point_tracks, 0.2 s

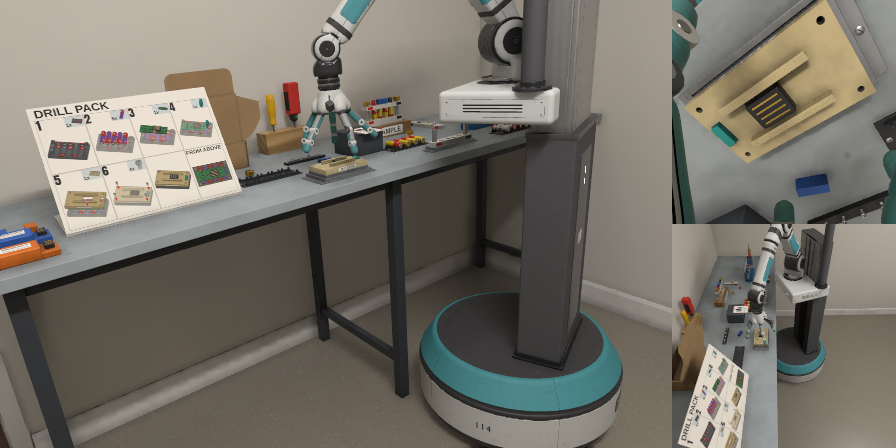R -4 -216 1413, 9 94 34, -58 -23 78, 158, tips 0 -90 147, 113 -37 129, 53 73 147, -53 73 147, -113 -37 129. Base. Camera 1183, -8 -94 -34
0: (329.3, 99.5, 1.372)
1: (353.4, 147.7, 1.343)
2: (315.4, 140.8, 1.482)
3: (0.000, -0.090, 0.147)
4: (0.113, -0.037, 0.129)
5: (0.053, 0.073, 0.147)
6: (-0.053, 0.073, 0.147)
7: (-0.113, -0.037, 0.129)
base: (0.000, 0.000, 0.000)

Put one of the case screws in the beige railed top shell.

0: (329.0, 97.6, 1.370)
1: (353.1, 145.9, 1.341)
2: (315.1, 139.1, 1.480)
3: (0.000, -0.085, 0.147)
4: (0.113, -0.036, 0.129)
5: (0.052, 0.072, 0.147)
6: (-0.052, 0.072, 0.147)
